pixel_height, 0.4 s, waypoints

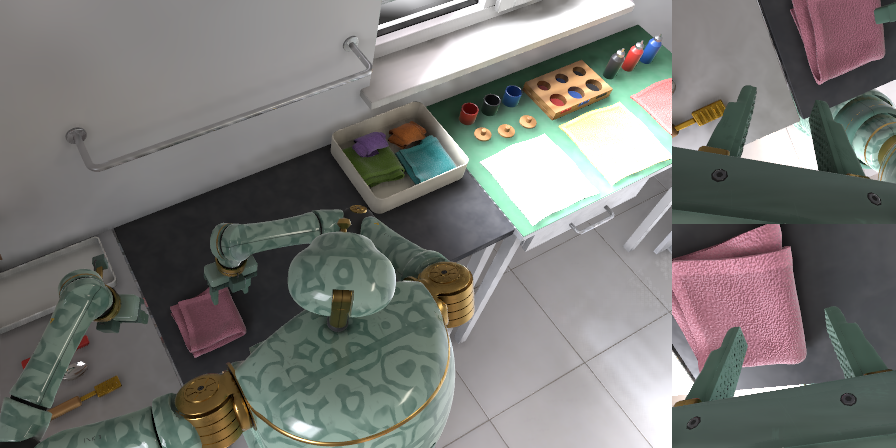R -164 1372 715, -9 99 -6, 87 11 49, 65. L -346 1244 585, 16 95 25, 99 -15 -7, 45. Base. Camera 1451, 5 83 56, 100 -6 0

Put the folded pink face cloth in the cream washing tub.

R224301056500502501500 L130317207 B500500500
